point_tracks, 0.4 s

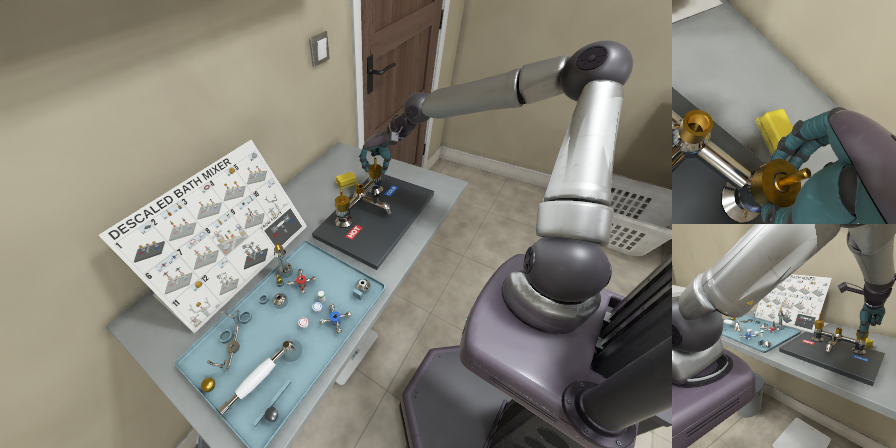R 125 -175 981, 8 71 70, -87 -29 40, 33, tips 13 22 124, 24 71 125, 6 71 125, -10 42 56, -22 42 51. Base. Camera 1504, -9 -70 -71
0: (374.7, 132.9, 0.897)
1: (382.3, 169.4, 0.970)
2: (366.8, 165.7, 0.991)
3: (0.013, 0.022, 0.124)
4: (0.024, 0.071, 0.125)
5: (0.006, 0.071, 0.125)
6: (-0.010, 0.042, 0.056)
7: (-0.022, 0.042, 0.051)
base: (0.000, 0.000, 0.000)

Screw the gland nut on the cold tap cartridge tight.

0: (374.2, 133.3, 0.896)
1: (377.9, 170.5, 0.969)
2: (370.0, 165.2, 0.992)
3: (0.021, 0.052, 0.114)
4: (0.022, 0.055, 0.121)
5: (0.006, 0.056, 0.120)
6: (-0.010, 0.043, 0.055)
